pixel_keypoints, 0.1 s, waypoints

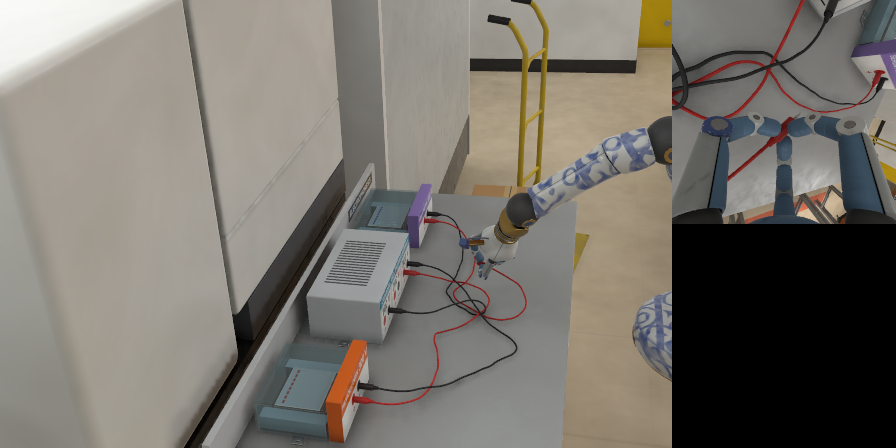R 353 98 1984, -20 51 84, 33 -77 55, 11, tips 0 -13 132, 11 7 131, -12 7 132. Base. Camera 1109, -7 -88 -47

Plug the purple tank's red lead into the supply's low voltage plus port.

R657534489636575491637565488t500507495i500500501m507491493 B500500500
